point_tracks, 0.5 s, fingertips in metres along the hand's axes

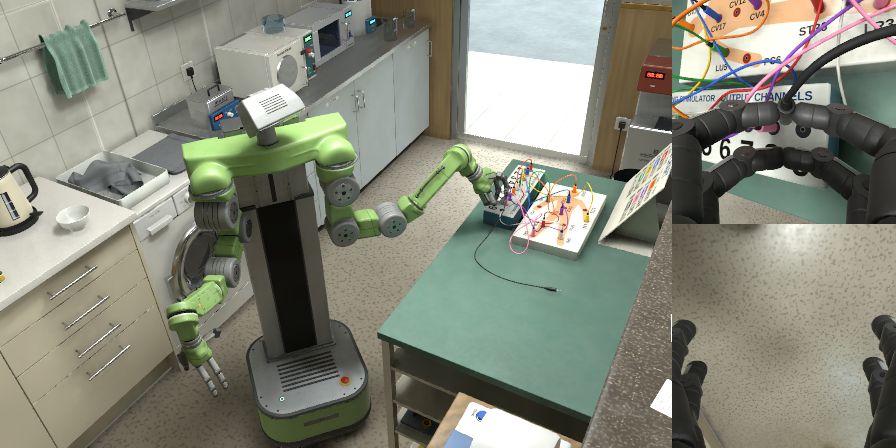R -389 451 1788, 12 80 59, 70 36 -61, 126, tips 18 -74 147, 18 74 147, -18 74 147, -18 -74 147. L 585 -92 2115, 73 51 46, -40 86 -31, 6, tips 18 12 131, 18 -10 131, -18 -6 129, -18 6 129. Base. Camera 2111, -9 -81 -57
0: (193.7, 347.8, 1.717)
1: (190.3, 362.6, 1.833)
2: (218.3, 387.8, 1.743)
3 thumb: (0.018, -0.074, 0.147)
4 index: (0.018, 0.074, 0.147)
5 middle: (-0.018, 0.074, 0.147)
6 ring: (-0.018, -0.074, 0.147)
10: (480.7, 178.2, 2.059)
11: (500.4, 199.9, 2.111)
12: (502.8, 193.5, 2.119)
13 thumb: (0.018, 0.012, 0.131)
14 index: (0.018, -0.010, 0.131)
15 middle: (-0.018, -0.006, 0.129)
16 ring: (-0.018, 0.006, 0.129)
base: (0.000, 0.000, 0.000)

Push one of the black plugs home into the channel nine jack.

10: (480.7, 177.3, 2.075)
11: (501.5, 198.6, 2.122)
12: (501.7, 194.4, 2.135)
13 thumb: (0.018, 0.007, 0.128)
14 index: (0.018, -0.002, 0.126)
15 middle: (-0.018, 0.000, 0.126)
16 ring: (-0.018, 0.000, 0.126)
